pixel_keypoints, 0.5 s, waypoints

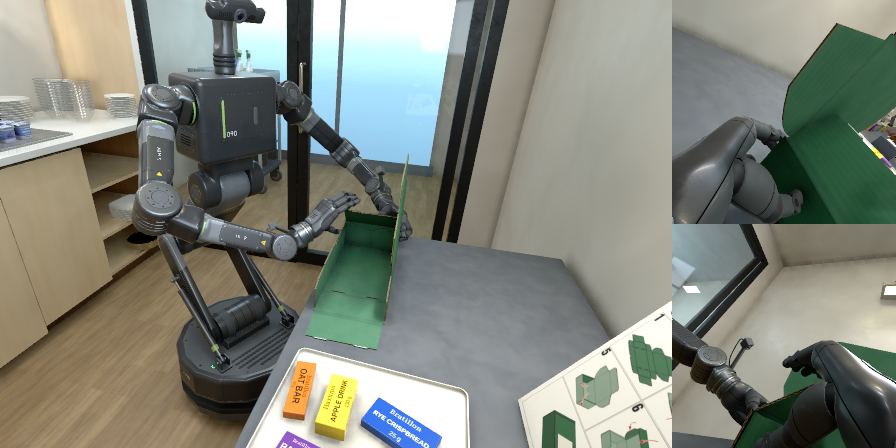R 26 -26 1082, 74 8 67, 32 -92 -24, 93, tips 16 -7 124, 21 99 126, 4 102 125, -13 102 122, -28 102 104. L 149 22 1112, -44 63 -63, -89 -25 38, 64, tips 14 -19 124, 23 -101 126, 6 -94 125, -10 -41 61, -21 -40 55. Base. Camera 557, 5 -90 -43

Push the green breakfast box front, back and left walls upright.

R479479498502512500516465502t499505501i501498499m500493500r500493500l500499501 L563473500539505497560514503t501490499i500507501m500509500r500501499l500500500 B500500500
